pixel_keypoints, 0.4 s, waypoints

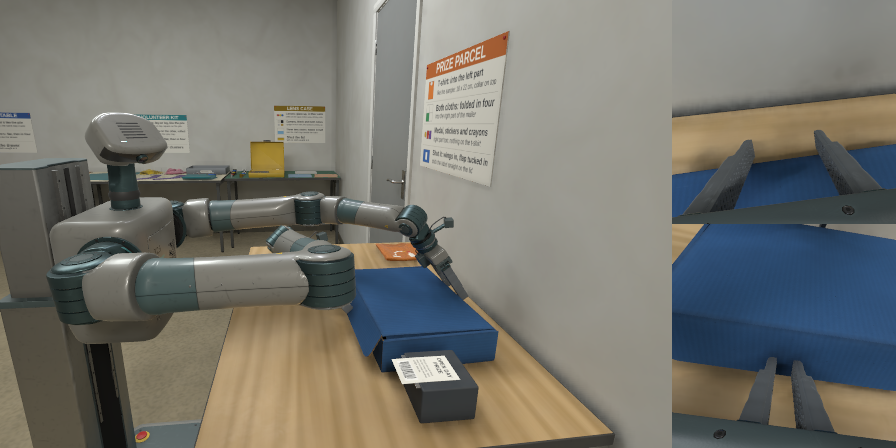R 28 229 1043, 64 70 31, 17 26 -95, 21. L 352 190 1092, 56 77 31, 17 26 -95, 79. Base. Camera 1302, 1 -97 -26

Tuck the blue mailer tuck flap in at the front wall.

R484573498510610498513620498 L597549500624606499608585499 B500500500
